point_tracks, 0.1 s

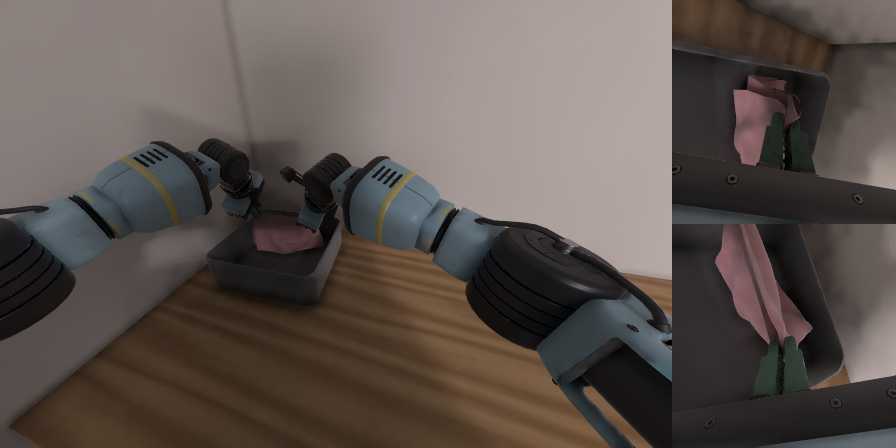R -69 -9 587, -27 35 90, 34 -84 43, 4. L -220 -30 623, -1 44 90, 27 -87 42, 4. Base. Head 0 30. Camera 1181, 0 -87 -50
0: (317.8, 199.6, 0.479)
1: (306.7, 223.6, 0.582)
2: (310.3, 216.0, 0.592)
10: (240.0, 187.0, 0.515)
11: (257.8, 208.6, 0.628)
12: (254.2, 215.8, 0.618)
base: (0.000, 0.000, 0.000)
head: (0.000, 0.523)

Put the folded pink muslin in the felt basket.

0: (314.1, 206.7, 0.472)
1: (303.6, 232.7, 0.570)
2: (306.9, 225.8, 0.581)
10: (236.3, 193.7, 0.508)
11: (253.7, 217.8, 0.616)
12: (250.2, 224.2, 0.606)
